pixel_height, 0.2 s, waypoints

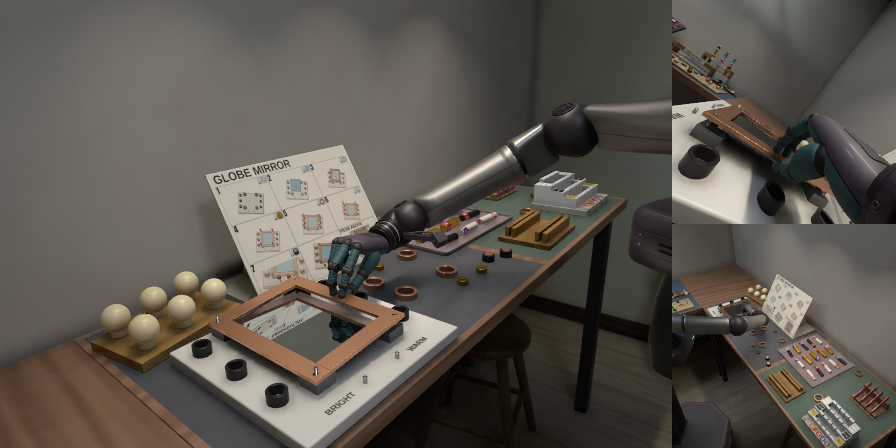R -9 372 765, -47 72 -50, -49 -69 -53, 10, tips 15 32 126, 24 56 126, 6 58 126, -10 43 55, -22 42 51. Base. Camera 436, -2 31 95, 100 6 0

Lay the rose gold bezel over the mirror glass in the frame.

R341292062501500499490t502518495i498496498m499492497r500500500l500500501 B500500500
